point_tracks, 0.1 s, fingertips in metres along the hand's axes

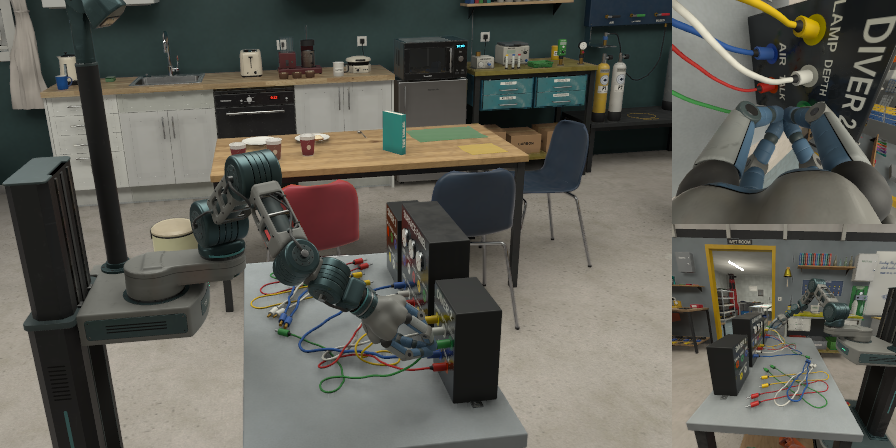R 189 252 1403, 77 54 33, 54 -30 -78, 2, tips 0 -12 158, 10 0 158, 0 9 158, -11 0 158. Base. Camera 862, -3 -94 -35
0: (382.4, 315.5, 1.364)
1: (422.2, 345.0, 1.412)
2: (429.1, 343.3, 1.394)
3 thumb: (0.000, -0.012, 0.158)
4 index: (0.010, 0.000, 0.158)
5 middle: (0.000, 0.009, 0.158)
6 ring: (-0.011, 0.000, 0.158)
base: (0.000, 0.000, 0.000)

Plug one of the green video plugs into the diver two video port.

0: (391.4, 313.8, 1.367)
1: (430.7, 342.0, 1.418)
2: (437.3, 340.3, 1.403)
3 thumb: (0.000, 0.022, 0.132)
4 index: (-0.037, 0.000, 0.114)
5 middle: (0.000, -0.036, 0.114)
6 ring: (0.036, 0.000, 0.114)
